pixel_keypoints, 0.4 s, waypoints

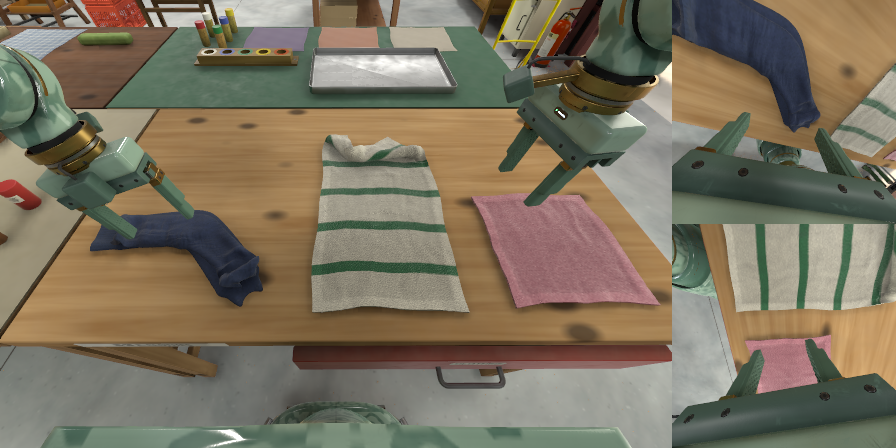R 268 -63 376, -2 58 82, -17 -81 56, 58. L -283 -6 410, 24 62 75, 95 -32 -4, 90. Base. Head 0 54. Camera 1271, 0 -58 -81

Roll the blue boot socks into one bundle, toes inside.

R750314501700464501669406501 L287469599388490556345568535 B500500500 E505500
